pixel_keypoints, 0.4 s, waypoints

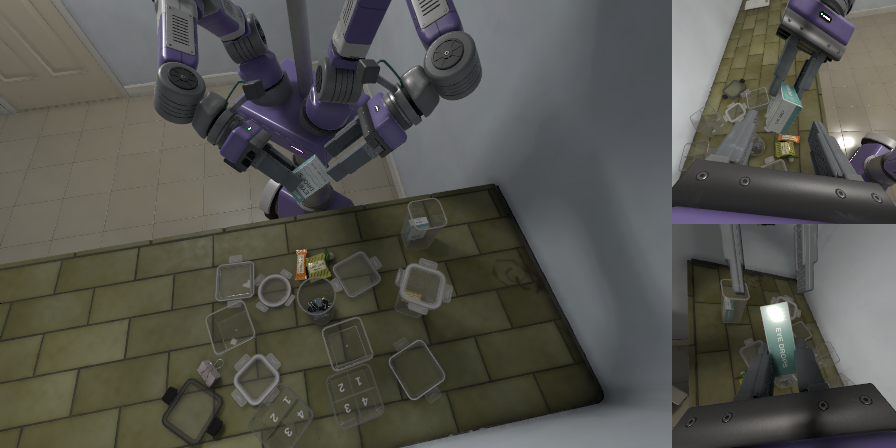R -76 -82 556, 78 56 29, -2 48 -88, 27. L -1 -112 536, -76 49 43, -7 -71 70, 63. Camera 802, -2 -47 -88

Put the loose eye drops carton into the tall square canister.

R394365494456419493450436508 L544356502488396498482426505
